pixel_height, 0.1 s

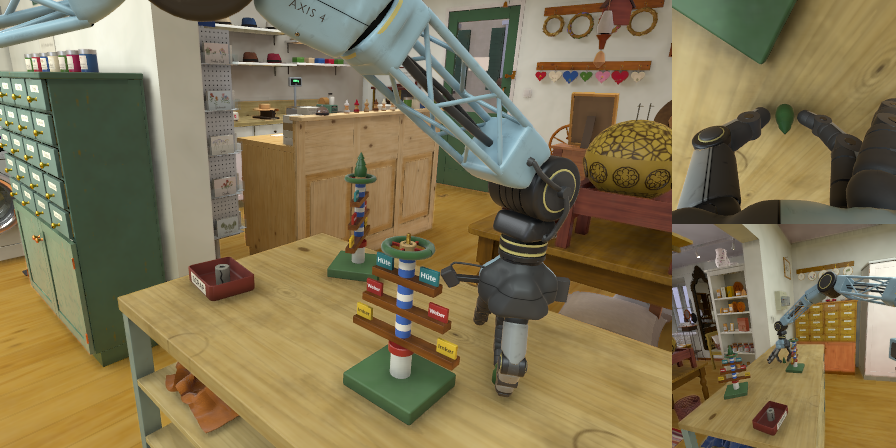R 252 405 569, -1 100 0, 26 0 97, 37, tips 0 -31 175, 30 123 159, 0 29 178, -30 124 157. Camera 431, 0 31 95, 100 -1 0

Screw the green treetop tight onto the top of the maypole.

R502367025500500500501t500500500i500502498m500499500r500500500
